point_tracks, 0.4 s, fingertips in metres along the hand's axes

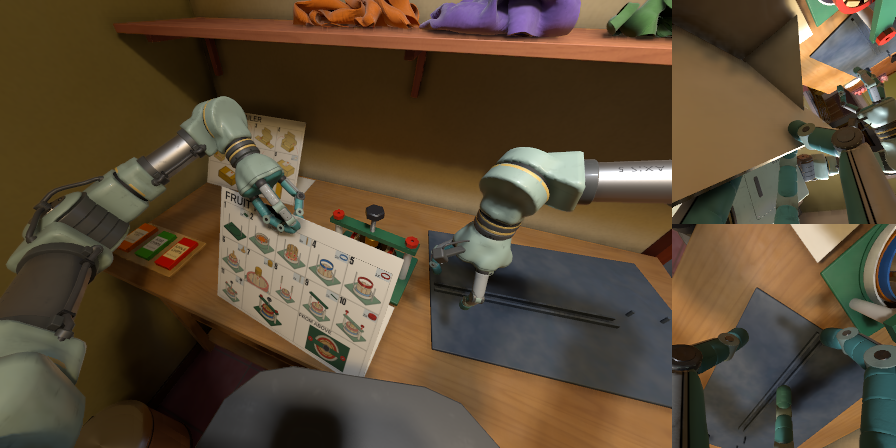R 253 118 506, 0 74 67, 20 -66 73, 80, tips 0 -48 147, 42 24 146, -42 24 147. L -83 3 482, 57 82 4, 68 -49 54, 0, tips 0 13 145, 2 -3 146, -7 2 145. Base. Head 8 42. Camera 591, 0 -74 -67
0: (484.1, 239.9, 0.425)
1: (464.4, 303.3, 0.469)
2: (456.3, 262.2, 0.542)
3 thumb: (0.000, -0.048, 0.147)
4 index: (0.042, 0.024, 0.146)
5 middle: (-0.042, 0.024, 0.147)
10: (255.7, 172.8, 0.477)
11: (295.7, 222.0, 0.488)
12: (287.7, 227.1, 0.477)
13 thumb: (0.000, 0.013, 0.145)
14 index: (0.002, -0.003, 0.146)
15 middle: (-0.007, 0.002, 0.145)
base: (0.000, 0.000, 0.000)
head: (0.139, 0.732)

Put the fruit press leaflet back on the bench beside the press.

0: (484.0, 240.0, 0.425)
1: (464.4, 303.4, 0.469)
2: (456.3, 262.2, 0.542)
4 index: (0.041, 0.024, 0.147)
10: (269.1, 172.4, 0.509)
11: (308.7, 217.0, 0.523)
12: (296.8, 224.9, 0.505)
13 thumb: (0.000, -0.001, 0.137)
14 index: (-0.020, 0.011, 0.127)
15 middle: (0.016, 0.009, 0.129)
head: (0.137, 0.732)
